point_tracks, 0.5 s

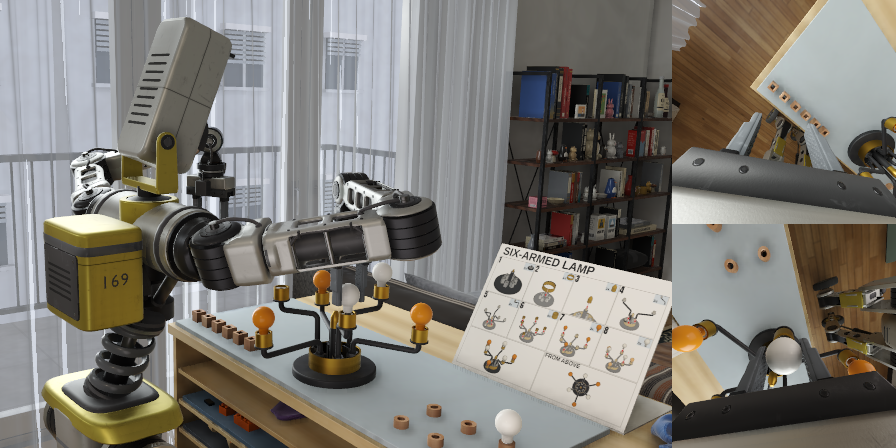R 24 140 1408, -3 98 18, -82 8 -57, 44. L -310 1 1817, -3 98 19, 92 10 -37, 60. Base. Camera 613, 3 -98 -18
0: (349.5, 234.9, 1.386)
1: (360.6, 293.8, 1.426)
2: (334.0, 298.5, 1.390)
10: (209.6, 175.1, 1.794)
11: (223.7, 224.9, 1.802)
12: (195.8, 221.7, 1.832)
base: (0.000, 0.000, 0.000)

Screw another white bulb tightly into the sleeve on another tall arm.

0: (349.7, 234.9, 1.387)
1: (362.5, 293.4, 1.431)
2: (332.2, 298.9, 1.387)
10: (209.7, 175.3, 1.795)
11: (223.8, 225.1, 1.802)
12: (195.9, 221.8, 1.832)
